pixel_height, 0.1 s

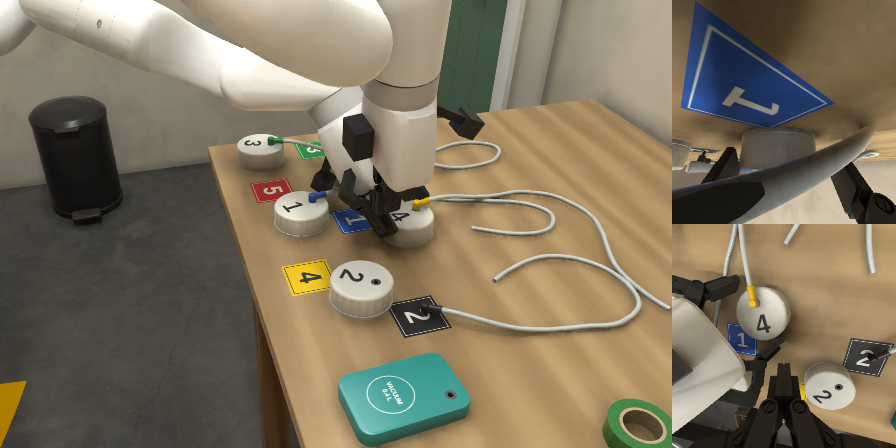R 69 407 651, -1 98 20, 38 19 -91, 0. L 97 473 725, 55 77 -33, 51 0 86, 89. Camera 503, 1 57 82, 100 -2 0

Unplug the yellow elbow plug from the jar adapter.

R394192099498498499500 L399201041500500500501
